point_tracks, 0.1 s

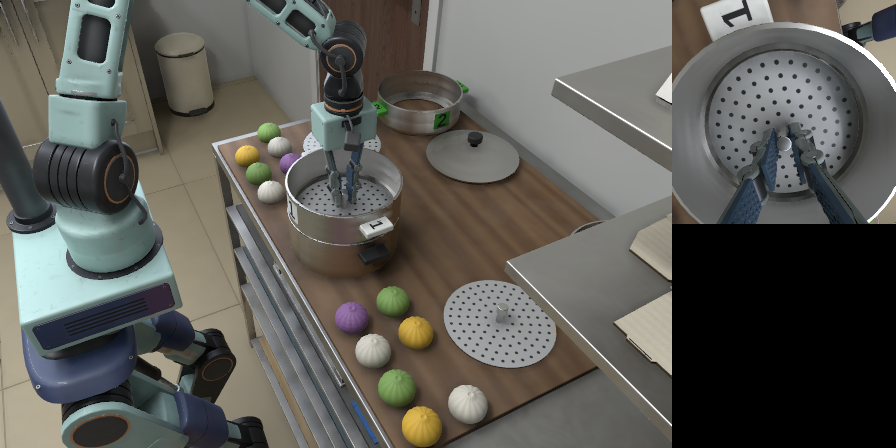R 15 -57 1049, 1 74 67, -91 28 -30, 16. Base. Camera 789, -1 -75 -67
0: (342.9, 137.1, 0.969)
1: (351.9, 189.6, 1.054)
2: (334.1, 194.8, 1.044)
base: (0.000, 0.000, 0.000)

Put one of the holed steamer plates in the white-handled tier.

0: (342.8, 137.6, 0.969)
1: (356.8, 188.5, 1.058)
2: (329.1, 196.7, 1.041)
